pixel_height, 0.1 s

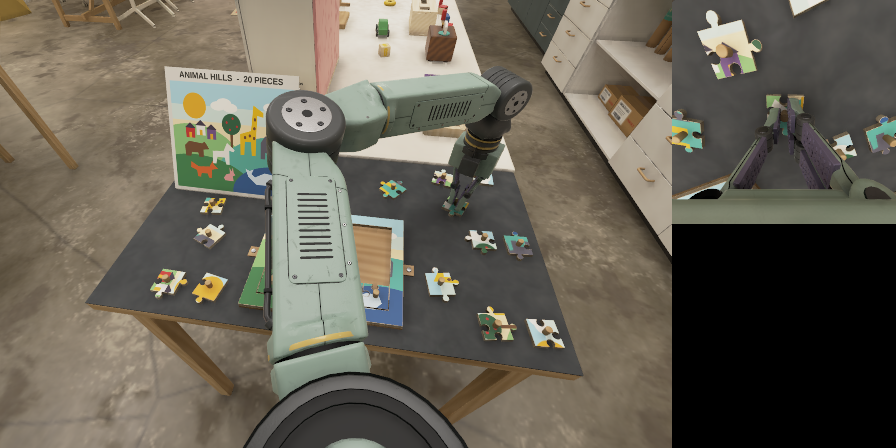R 277 500 512, 0 100 0, 82 0 -57, 8. Base. Camera 529, 0 75 66, 100 0 0

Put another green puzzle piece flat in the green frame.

R457196032500500500492 B500500500
